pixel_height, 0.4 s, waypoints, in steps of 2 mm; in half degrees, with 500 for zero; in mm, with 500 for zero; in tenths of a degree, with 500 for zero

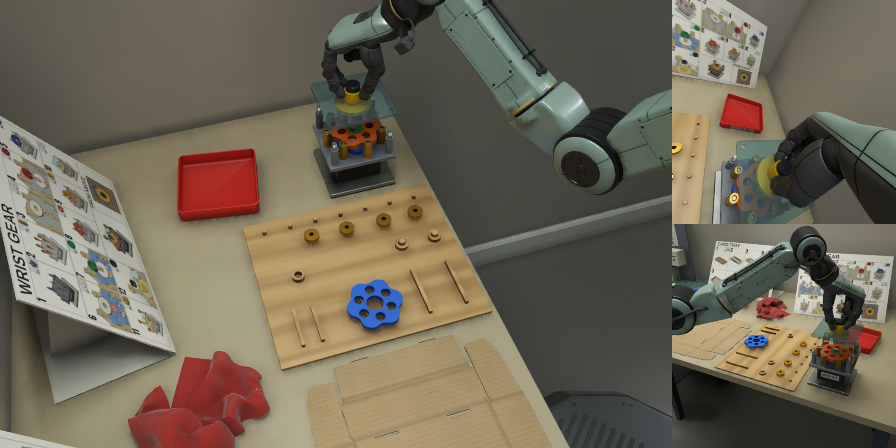R 17 766 935, 0 100 0, -92 0 40, 19, tips 20 37 148, 31 75 150, 8 74 150, -13 52 68. Base. Camera 1786, -1 77 63, 100 2 0

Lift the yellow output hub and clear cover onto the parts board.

R304141510500500500485t502529489i497485495m499486494r500500500 B500500500
